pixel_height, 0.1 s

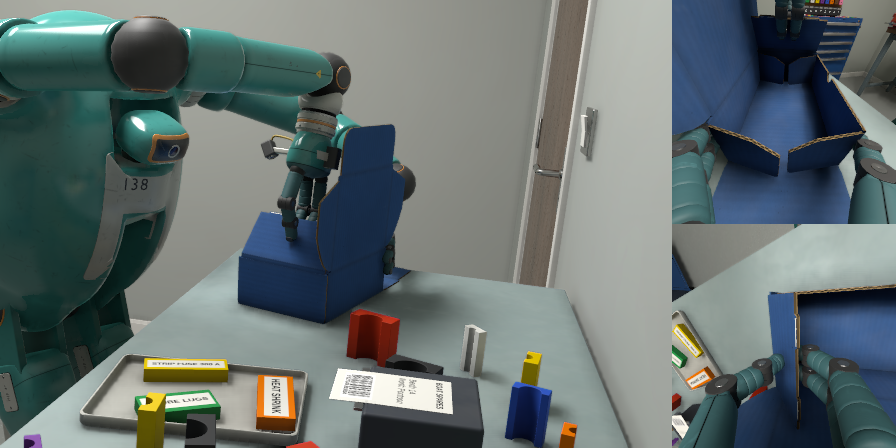R -37 271 1191, -11 96 -24, 41 27 87, 0, tips 0 -7 142, 12 8 145, -12 8 145. L 49 342 1371, -38 43 -82, -91 1 43, 126, tips 0 80 143, 12 -77 144, -12 -76 145. Base. Camera 393, 2 21 98, 100 -9 0

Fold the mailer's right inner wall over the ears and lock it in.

R297229124499500501501t500509496i500492496m500491496 L344258043501500500499t500478507i500517506m500519506 B500500500
